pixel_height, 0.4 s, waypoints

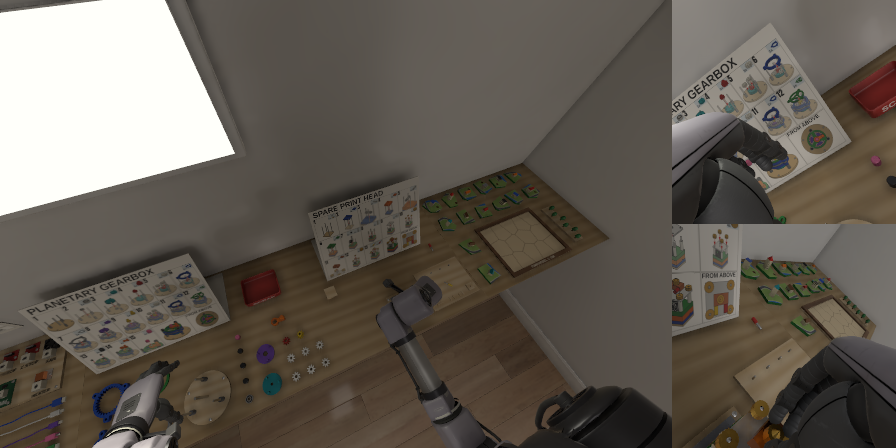R 253 779 218, 0 100 -1, 76 0 65, 11, tips 14 33 124, 22 61 125, 5 58 125, -12 43 56, -28 40 51. L -380 690 -34, 0 100 0, 47 0 -88, 96, tips 15 12 123, 26 -105 124, 5 -106 125, -16 -106 122, -40 -102 103. Base. Head -28 58. Camera 910, 0 85 53, 100 0 0

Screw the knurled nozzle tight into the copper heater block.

R414294132500397501510t500495500i500505500m500506500r500499505l500499504 L174390220 B500500500 E502500
